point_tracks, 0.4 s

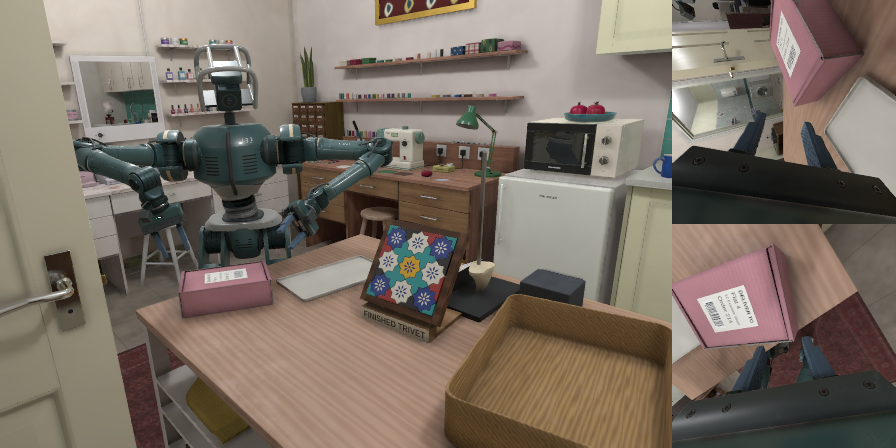R -445 72 1241, 27 90 34, -92 34 -17, 50. L -144 41 1305, -40 58 -71, 48 79 37, 50. Base. Camera 557, -4 -96 -29
0: (157.4, 209.6, 1.200)
1: (187.3, 244.4, 1.246)
2: (162.5, 253.3, 1.235)
10: (304.4, 213.8, 1.390)
11: (292.1, 246.2, 1.318)
12: (279.5, 227.5, 1.292)
base: (0.000, 0.000, 0.000)

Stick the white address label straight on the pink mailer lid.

0: (143.4, 208.3, 1.200)
1: (173.9, 243.1, 1.247)
2: (148.9, 251.9, 1.235)
10: (304.4, 213.8, 1.390)
11: (292.1, 246.3, 1.318)
12: (279.5, 227.6, 1.292)
